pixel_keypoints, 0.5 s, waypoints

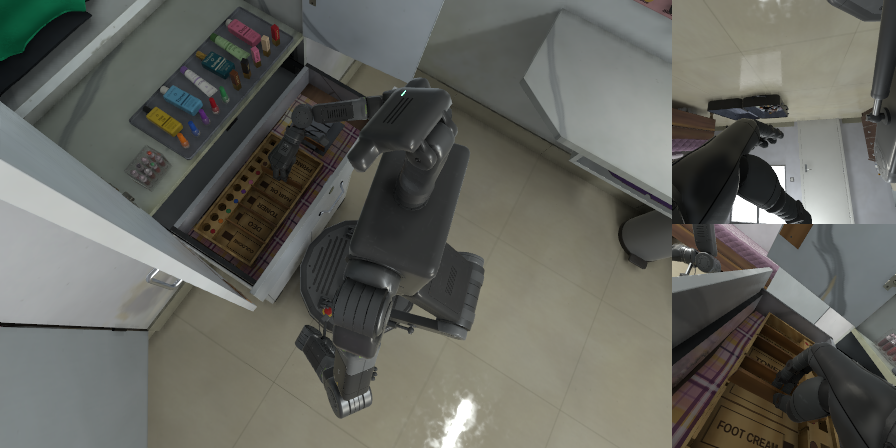R -180 -166 1275, -15 51 84, -54 67 -51, 1, tips 14 38 124, 24 53 125, 6 55 124, -10 43 55, -22 42 51. L 118 450 1202, 96 3 -29, -16 -78 -61, 96, tips 15 12 123, 21 -106 124, 4 -106 125, -13 -107 122, -28 -104 102. Base. Camera 1815, 7 -29 -95

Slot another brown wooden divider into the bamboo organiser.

R450395508449428505447430510t502511497i498493497m500496498r500500500l501500501 L500695500
